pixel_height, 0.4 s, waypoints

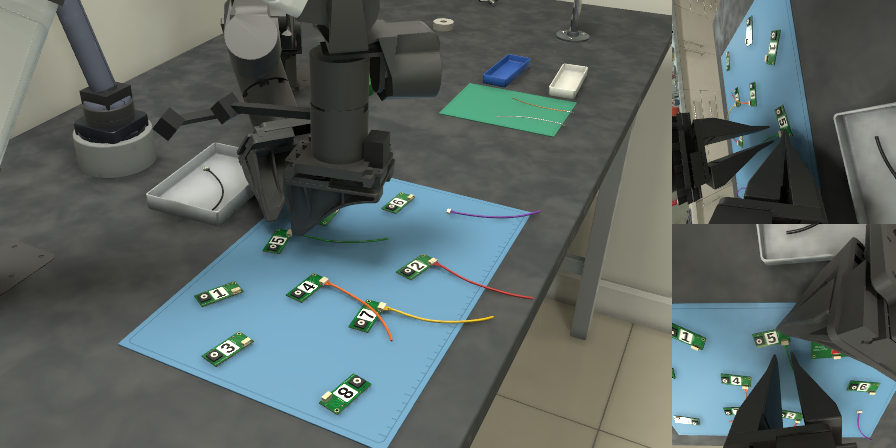R -42 443 703, 0 100 -2, 30 2 95, 18. L -78 444 725, 32 67 -67, -36 74 56, 0. Camera 468, 0 54 84, 100 1 0

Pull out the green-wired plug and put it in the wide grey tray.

R303224019501501498499 L271217020500499500500
